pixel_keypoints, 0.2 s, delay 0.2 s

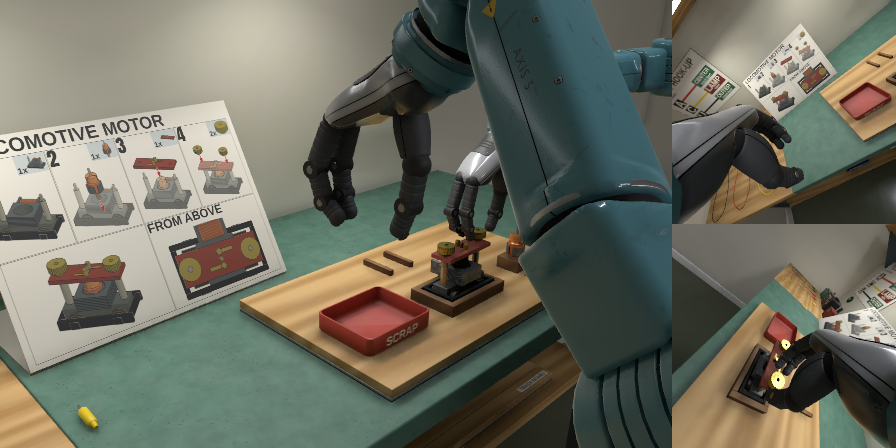R 210 3 980, -1 93 37, -83 20 -52, 33, tips 15 23 124, 24 71 126, 6 70 125. L 29 -9 550, -1 93 36, 79 23 -57, 42, tips 15 -19 125, 23 -75 126, 6 -76 126. Base. Camera 472, 1 -93 -36

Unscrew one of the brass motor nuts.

R647384500657503483623500516t500499500i500500500m500500500 L538264500567497497502470502t500500500i500500500m500500500
